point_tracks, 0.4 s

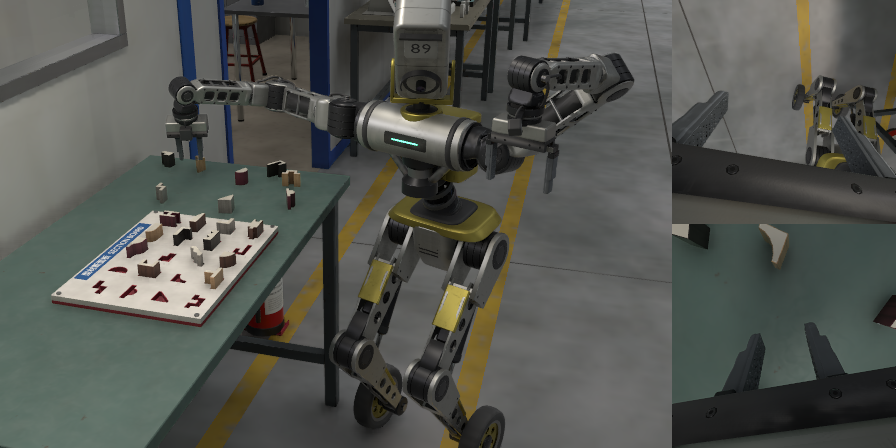R -410 -195 2353, 0 77 64, 100 -3 4, 43. L 356 -87 1620, 1 91 42, -80 -25 55, 110. Base. Camera 907, -1 -91 -42
0: (185.3, 117.8, 2.277)
1: (178.9, 154.2, 2.352)
2: (201.2, 153.7, 2.355)
10: (523.4, 119.5, 1.569)
11: (487.8, 171.3, 1.656)
12: (549.2, 186.1, 1.585)
base: (0.000, 0.000, 0.000)

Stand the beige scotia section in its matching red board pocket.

0: (187.4, 109.2, 2.365)
1: (187.1, 143.6, 2.449)
2: (205.0, 146.7, 2.424)
10: (523.4, 119.6, 1.569)
11: (487.9, 171.4, 1.656)
12: (549.2, 186.2, 1.585)
